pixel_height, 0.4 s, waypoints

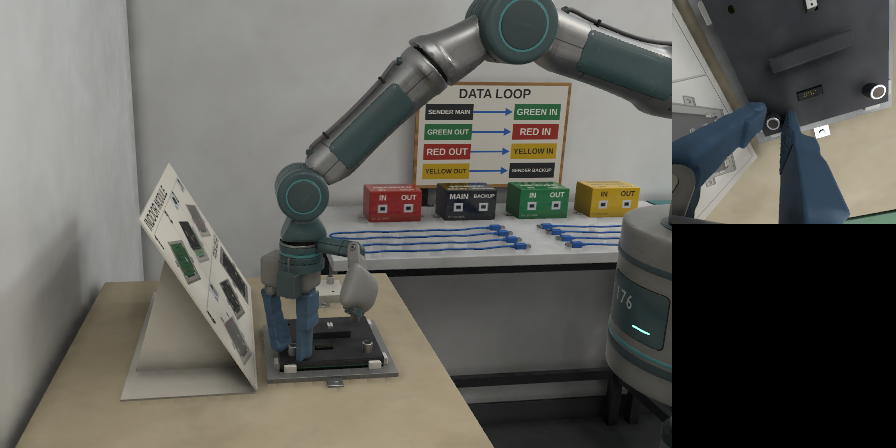R -47 461 945, 0 100 -1, 89 0 -46, 24. Base. Camera 498, 0 27 96, 100 -2 0

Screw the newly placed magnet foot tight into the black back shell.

R299346037501393501500 B500499500
